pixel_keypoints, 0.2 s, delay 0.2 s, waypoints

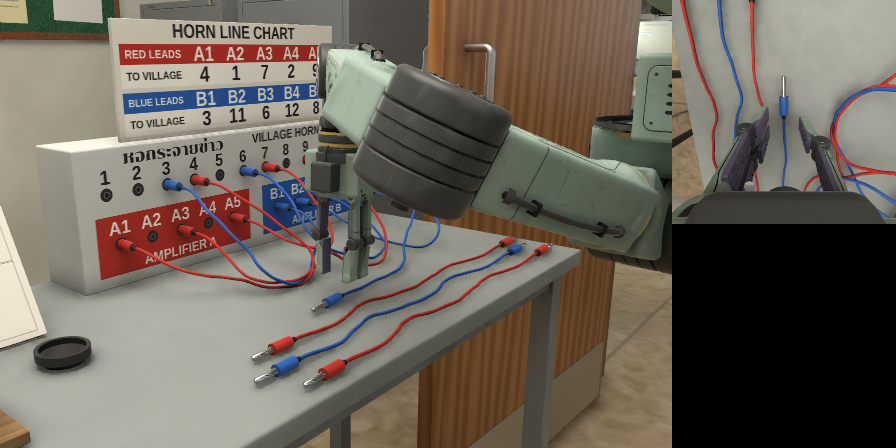R 4 51 887, -3 98 21, -81 -14 57, 39. Base. Camera 324, -1 -97 -25

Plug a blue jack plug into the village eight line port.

R505424501516562506490555495 B499500500
